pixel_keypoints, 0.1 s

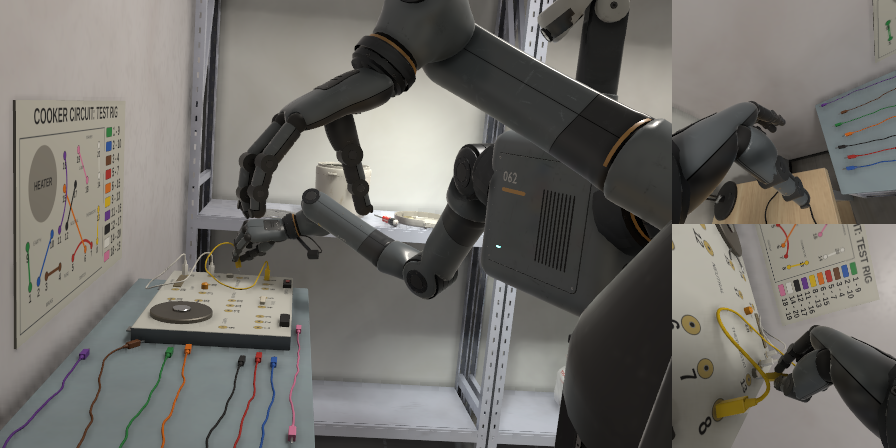R -238 79 1680, -63 60 48, -75 -34 -56, 0, tips 16 36 123, 24 56 125, 6 45 63, -14 43 56. L -28 -22 671, -8 98 17, 93 1 37, 96, tips 17 13 122, 29 -106 123, 6 -107 125, -18 -107 121. Base. Camera 468, 8 -98 -17

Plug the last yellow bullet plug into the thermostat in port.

R432505499407549500400546500t506522492i498477489r500500500 L480280500 B500500500
